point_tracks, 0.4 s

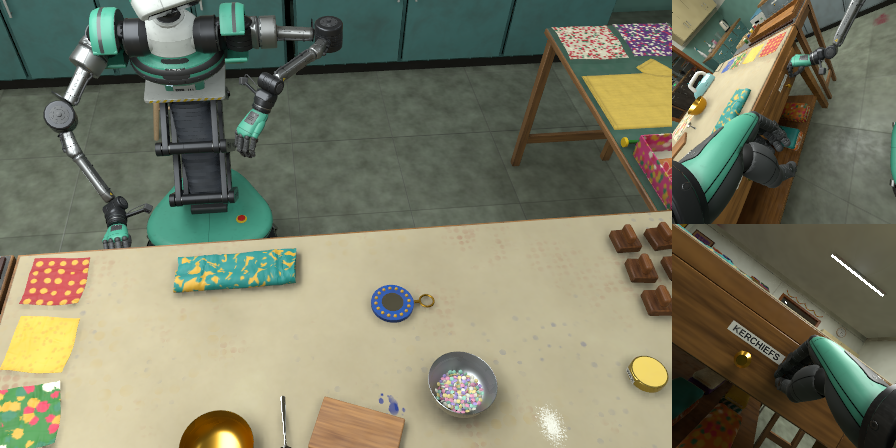R -642 124 1913, 22 98 -4, 18 -8 -98, 0, tips 15 41 124, 21 51 126, 4 47 123, -12 50 121, -28 53 109. L -276 -242 1971, -1 66 75, 63 -58 52, 24, tips 15 -27 124, 21 -67 125, 4 -67 125, -13 -67 122, -28 -69 110. Base. Camera 2270, 1 -66 -75
0: (118.8, 225.3, 1.918)
1: (127.2, 263.4, 1.923)
2: (126.2, 263.2, 1.903)
3: (0.015, 0.041, 0.124)
4: (0.021, 0.051, 0.126)
5: (0.004, 0.047, 0.123)
6: (-0.012, 0.050, 0.121)
7: (-0.028, 0.053, 0.109)
10: (244.3, 117.2, 1.881)
11: (252.8, 143.3, 1.983)
12: (243.0, 150.6, 1.959)
13: (0.015, -0.027, 0.124)
14: (0.021, -0.067, 0.125)
15: (0.004, -0.067, 0.125)
16: (-0.013, -0.067, 0.122)
17: (-0.028, -0.069, 0.110)
base: (0.000, 0.000, 0.000)

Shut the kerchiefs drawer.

0: (118.1, 228.4, 1.908)
1: (126.5, 266.6, 1.913)
2: (125.5, 266.5, 1.894)
3: (0.015, 0.045, 0.122)
4: (0.021, 0.049, 0.125)
5: (0.004, 0.050, 0.125)
6: (-0.013, 0.052, 0.122)
7: (-0.027, 0.054, 0.109)
10: (244.3, 117.5, 1.880)
11: (252.8, 143.6, 1.982)
12: (243.0, 150.8, 1.959)
14: (0.021, -0.067, 0.126)
16: (-0.013, -0.066, 0.122)
